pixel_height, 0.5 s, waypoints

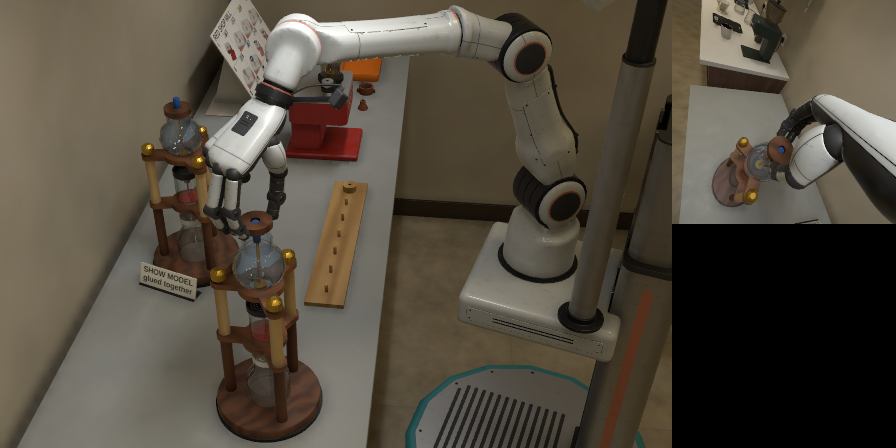R -139 803 1115, 4 100 -5, -73 0 -69, 50, tips 21 31 176, 33 102 178, 9 103 177, -14 61 79, -31 60 72. Base. Camera 1244, 0 59 81, 100 1 0

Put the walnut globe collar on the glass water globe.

R255224427500500500485t501512498i499493499m500495499r500500500l501500500 B500500500
